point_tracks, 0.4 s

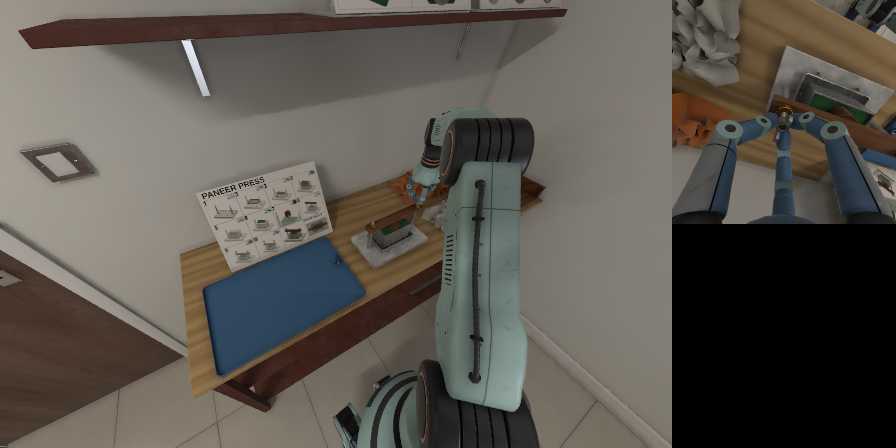R 305 -94 831, 2 67 74, -94 27 -22, 12, tips 0 -16 147, 11 6 147, -11 6 147. Base. Camera 712, 0 -70 -71
0: (426.4, 170.2, 0.742)
1: (420.9, 196.5, 0.834)
2: (413.6, 198.6, 0.828)
3: (0.000, -0.016, 0.147)
4: (0.011, 0.006, 0.147)
5: (-0.011, 0.006, 0.147)
base: (0.000, 0.000, 0.000)

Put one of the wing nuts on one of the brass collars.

0: (426.6, 169.9, 0.744)
1: (420.1, 198.2, 0.829)
2: (414.8, 196.5, 0.836)
3: (0.000, -0.006, 0.142)
4: (0.003, -0.001, 0.142)
5: (-0.001, -0.002, 0.141)
